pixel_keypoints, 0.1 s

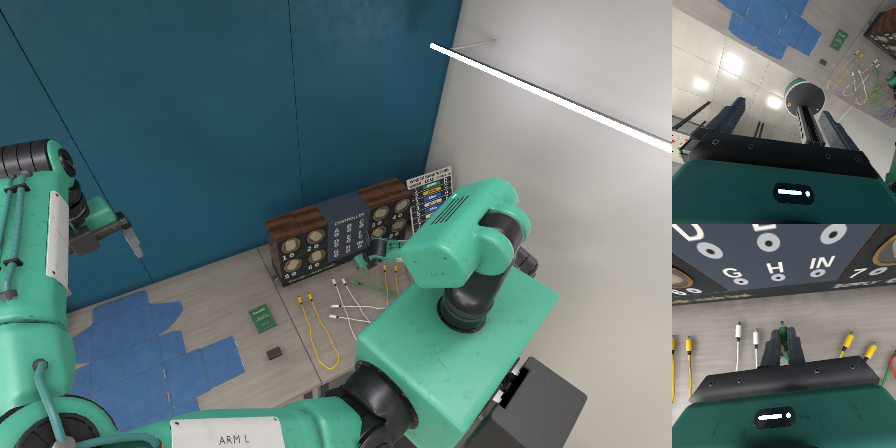R 98 162 1530, -28 32 91, 84 -37 39, 11. L -404 76 633, -1 71 70, 71 -49 50, 110. Base. Camera 1283, 1 -71 -70

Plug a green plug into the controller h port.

R527541511516552513519550509 L232489500304535500226597500 B500500500
